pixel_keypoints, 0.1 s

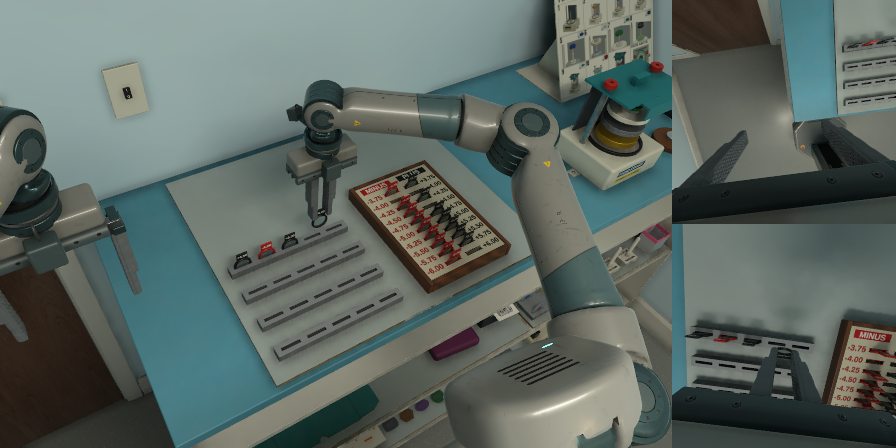R -33 -28 1125, -5 67 74, 86 -35 38, 23. L -323 101 683, -5 67 74, 85 -36 38, 128. Base. Camera 917, 5 -67 -74

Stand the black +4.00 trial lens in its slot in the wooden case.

R511387504503455507511451500 L211526500 B500500500
